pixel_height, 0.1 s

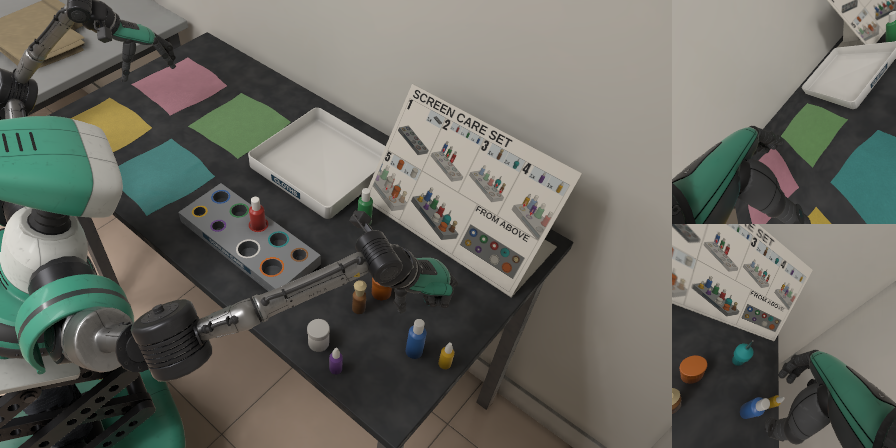R 159 948 655, 0 100 -1, 91 0 41, 57, tips 15 11 125, 24 83 126, 6 83 125, -10 41 66, -21 39 60. L -447 909 1297, 0 100 0, -87 0 -49, 96, tips 15 12 123, 21 -106 124, 4 -106 125, -13 -107 122, -28 -104 102. Base. Camera 1124, 1 75 66, 100 -1 0

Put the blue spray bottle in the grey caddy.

R418309145500500500499t500501500i500500500m500500500r500500500l500500500 L147069215
